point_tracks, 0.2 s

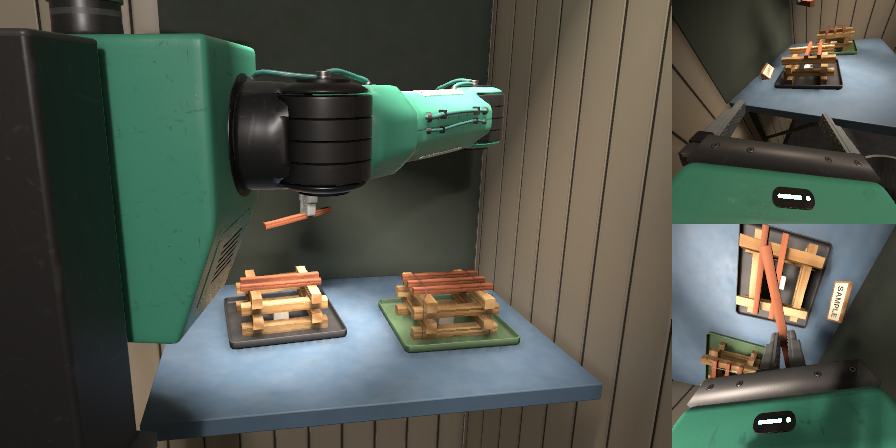R -62 -32 1201, -6 98 21, -60 -20 77, 12. L -474 127 1096, 83 11 55, 43 51 -75, 110. Base. Camera 510, 0 -97 -25
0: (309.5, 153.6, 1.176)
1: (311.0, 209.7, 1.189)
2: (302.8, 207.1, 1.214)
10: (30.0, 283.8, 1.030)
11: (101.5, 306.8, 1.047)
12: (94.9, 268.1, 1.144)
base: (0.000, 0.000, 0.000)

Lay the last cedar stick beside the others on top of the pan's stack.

0: (299.0, 173.4, 1.179)
1: (295.8, 228.3, 1.200)
2: (292.1, 225.8, 1.217)
10: (29.9, 283.6, 1.030)
11: (101.5, 306.6, 1.047)
12: (94.8, 267.8, 1.144)
